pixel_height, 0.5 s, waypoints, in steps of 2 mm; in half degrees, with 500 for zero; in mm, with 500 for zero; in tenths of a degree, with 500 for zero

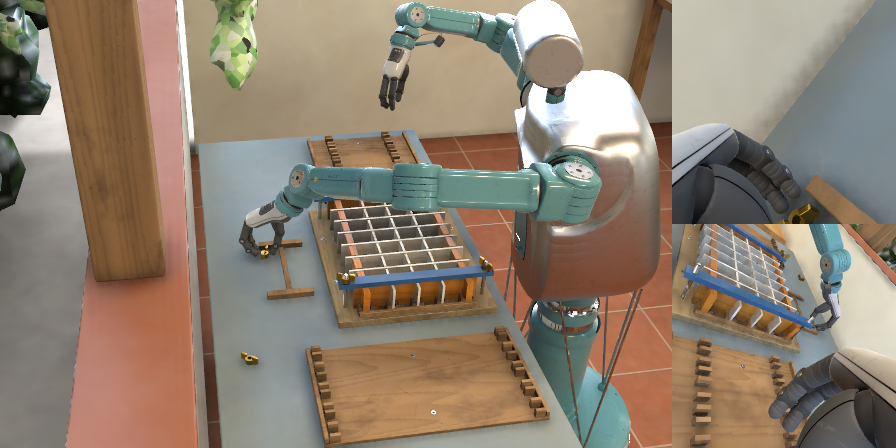R 170 965 1986, 0 100 0, -50 0 -87, 36, tips 15 21 124, 24 72 125, 6 72 125. L -141 1113 1524, 0 100 0, 100 0 -8, 24, tips 16 -28 124, 24 -68 125, 7 -66 125. Base. Camera 1933, 1 56 83, 100 -2 0

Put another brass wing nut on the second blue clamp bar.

R393100484t500500500i500500500m500500500 L263250408500500500486t499493500i500507500m500510500 B500500500
